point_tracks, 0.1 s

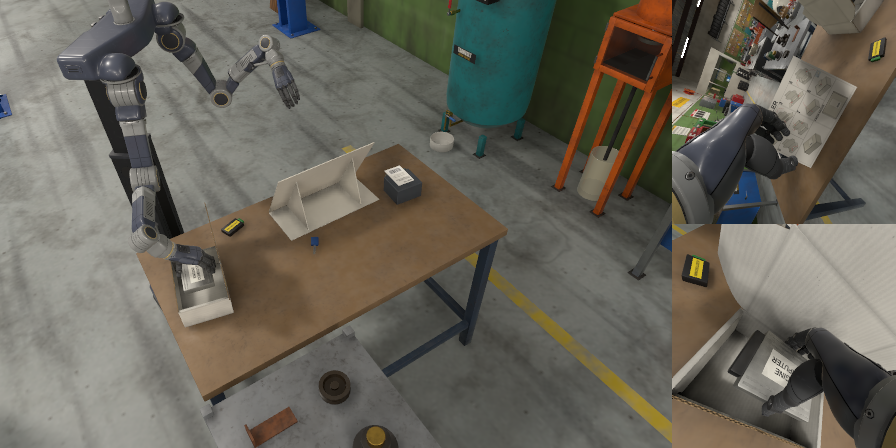R -475 154 1696, 3 72 70, 94 -26 22, 96, tips 15 -10 124, 21 101 125, 4 100 126, -13 100 122, -28 96 106. L -187 -490 2013, 37 73 58, -13 -57 81, 34, tips 15 -22 125, 21 -71 126, 4 -71 125, -13 -72 122, -27 -74 109. Base. Camera 2186, -4 -72 -69
0: (186.4, 244.2, 1.613)
1: (177.6, 273.2, 1.684)
2: (211.9, 263.8, 1.709)
3: (0.015, -0.010, 0.124)
4: (0.021, 0.101, 0.125)
5: (0.004, 0.100, 0.126)
6: (-0.013, 0.100, 0.122)
7: (-0.028, 0.096, 0.106)
10: (275.5, 74.4, 1.944)
11: (288.1, 98.8, 2.035)
12: (288.8, 103.9, 1.991)
13: (0.015, -0.022, 0.125)
14: (0.021, -0.071, 0.126)
15: (0.004, -0.071, 0.125)
16: (-0.013, -0.072, 0.122)
17: (-0.027, -0.074, 0.109)
base: (0.000, 0.000, 0.000)

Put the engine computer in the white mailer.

0: (189.4, 252.8, 1.641)
1: (182.8, 280.7, 1.713)
2: (212.1, 272.4, 1.735)
3: (0.013, 0.033, 0.125)
4: (0.021, 0.082, 0.127)
5: (0.004, 0.086, 0.126)
6: (-0.013, 0.093, 0.123)
7: (-0.028, 0.097, 0.107)
10: (275.5, 74.4, 1.944)
11: (288.1, 98.8, 2.035)
12: (288.9, 103.9, 1.991)
16: (-0.013, -0.071, 0.122)
